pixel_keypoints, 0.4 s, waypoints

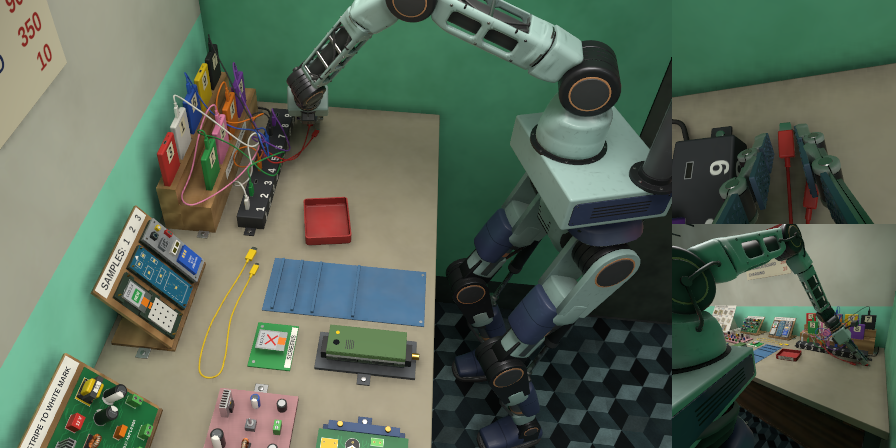R -67 -279 1710, -1 8 100, 100 -1 1, 25. Base. Camera 1044, 0 -71 -71

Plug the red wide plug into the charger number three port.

R472325503465343503482343503 B500500500
